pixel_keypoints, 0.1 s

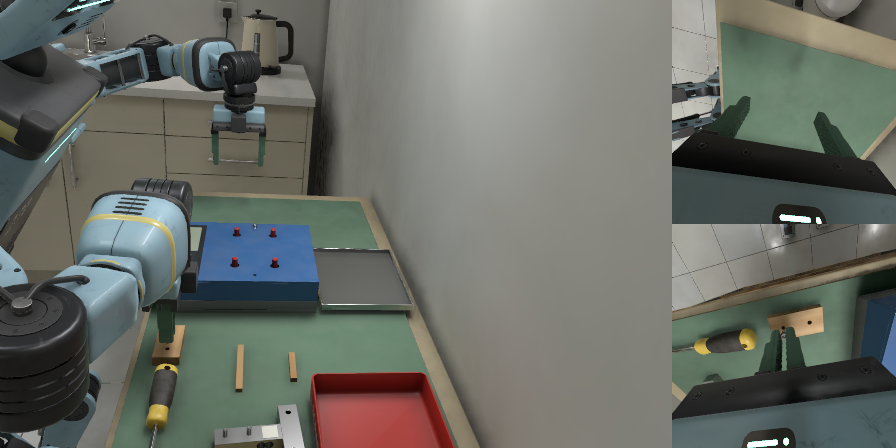R -254 161 845, -10 90 43, -13 -44 89, 8. L -224 -148 1296, -9 90 43, 99 2 15, 90. Base. Camera 1393, 9 -90 -43

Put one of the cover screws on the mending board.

R329560503330668506333656499 L403326500 B500500500
